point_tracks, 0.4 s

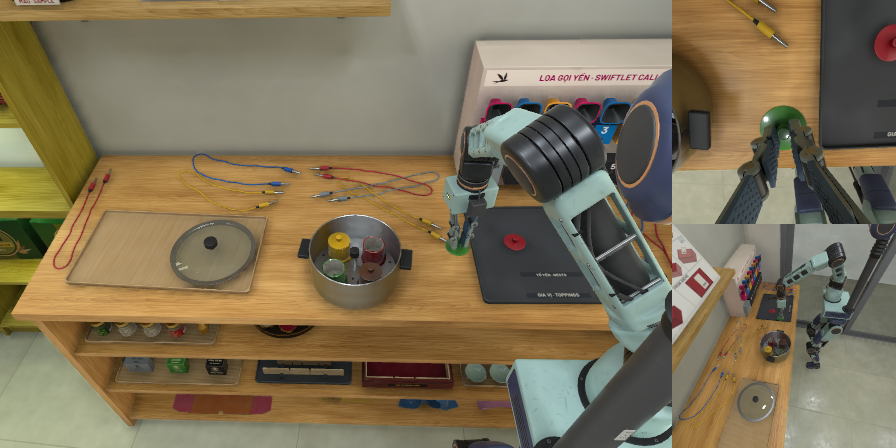R 289 36 1136, 4 68 74, 98 -18 11, 14. Base. Camera 1006, -3 -68 -73
0: (466.5, 202.0, 1.048)
1: (451.3, 239.6, 1.135)
2: (465.3, 237.0, 1.138)
base: (0.000, 0.000, 0.000)

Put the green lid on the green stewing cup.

0: (417.9, 203.0, 1.040)
1: (406.2, 240.8, 1.126)
2: (419.3, 238.3, 1.130)
